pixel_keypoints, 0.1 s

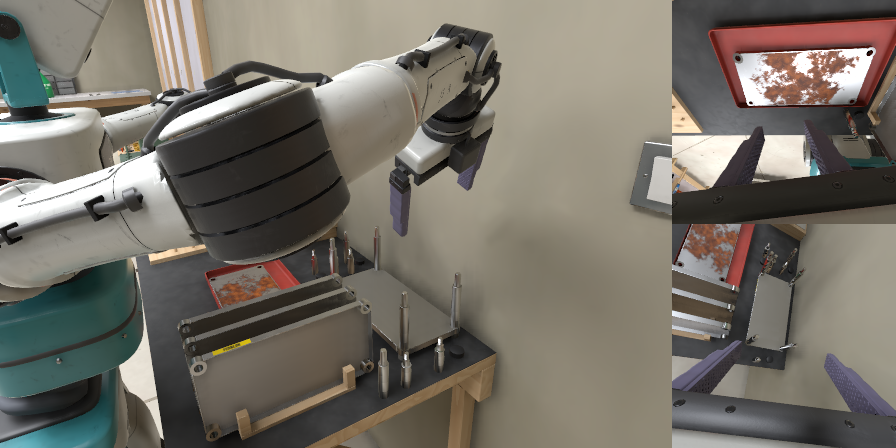R 155 -33 640, 10 54 83, 80 -54 25, 128. L -215 -6 1009, -42 89 19, 53 41 -75, 62. Base. Camera 582, -5 -92 -38

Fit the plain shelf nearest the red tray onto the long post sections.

R605389500 L424424483404496476405484486 B500500500
